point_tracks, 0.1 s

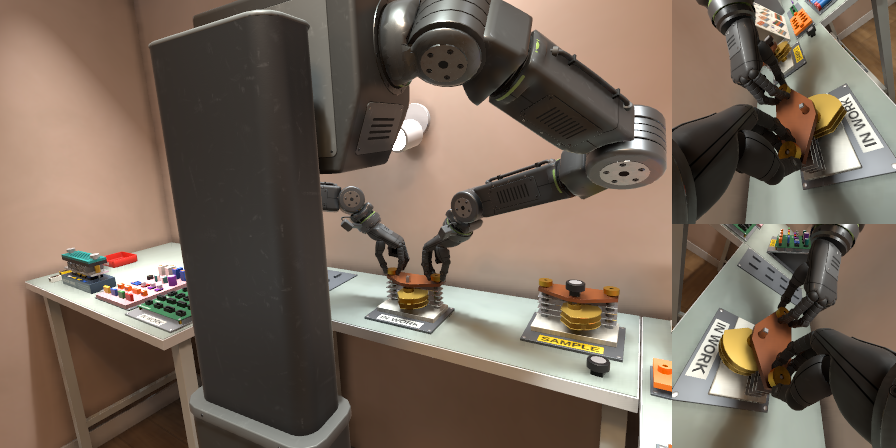R 235 121 943, 8 98 19, -53 -12 84, 14, tips 9 26 103, 22 52 106, 3 54 105, -8 34 50, -18 34 45. L 141 114 1015, 9 97 21, -95 2 31, 15, tips 16 -26 104, 22 -54 106, 4 -52 105, -8 -33 50, -17 -33 45. Base. Camera 425, -8 -98 -20
0: (434.2, 224.7, 0.919)
1: (441.4, 276.8, 0.928)
2: (430.5, 273.4, 0.957)
3: (0.009, 0.026, 0.103)
4: (0.022, 0.052, 0.106)
5: (0.003, 0.054, 0.105)
6: (-0.008, 0.034, 0.050)
7: (-0.018, 0.034, 0.045)
10: (388.3, 221.7, 0.990)
11: (384.2, 268.2, 1.021)
12: (398.1, 268.5, 1.010)
13: (0.016, -0.026, 0.104)
14: (0.022, -0.054, 0.106)
15: (0.004, -0.052, 0.105)
16: (-0.008, -0.033, 0.050)
17: (-0.017, -0.033, 0.045)
base: (0.000, 0.000, 0.000)

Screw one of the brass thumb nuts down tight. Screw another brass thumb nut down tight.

0: (435.3, 224.7, 0.917)
1: (439.0, 276.4, 0.932)
2: (435.1, 273.7, 0.951)
3: (0.020, 0.071, 0.071)
4: (0.015, 0.023, 0.090)
5: (0.003, 0.029, 0.091)
6: (-0.008, 0.034, 0.048)
7: (-0.018, 0.034, 0.044)
10: (387.5, 221.7, 0.990)
11: (386.5, 267.8, 1.021)
12: (393.5, 268.9, 1.009)
13: (0.020, -0.070, 0.073)
14: (0.014, -0.022, 0.089)
15: (0.004, -0.030, 0.091)
16: (-0.008, -0.033, 0.048)
17: (-0.017, -0.033, 0.043)
